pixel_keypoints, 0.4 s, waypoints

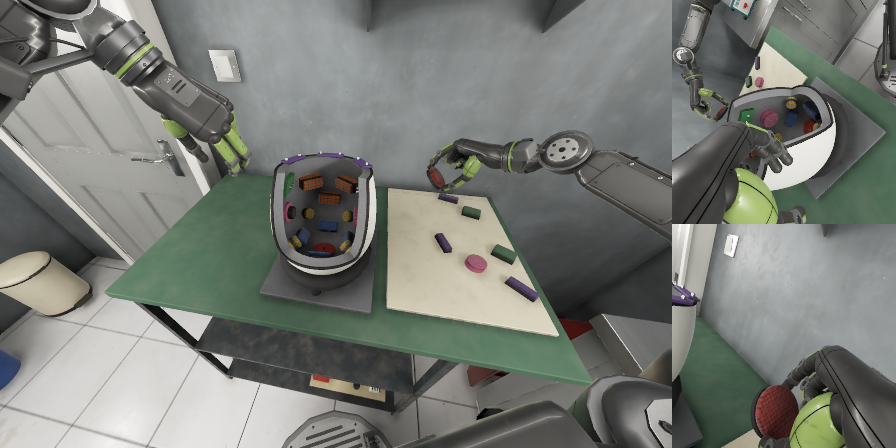R 256 -121 558, -48 47 74, -36 -88 32, 35, tips 15 12 124, 14 78 126, 6 45 63, -10 43 56, -22 42 51. L -201 -107 383, -12 40 91, -95 -32 2, 43, tips 15 -18 124, 24 -76 125, 6 -76 125, -10 -40 66, -21 -39 59. Base. Camera 503, 0 -73 -68

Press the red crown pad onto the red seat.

R625345437573405414566383396t500511499i501489499m500500500r500500501l501499501 L346310500363396500401415500t500499500i499501500m500501499r500500499l500501499 B500500500
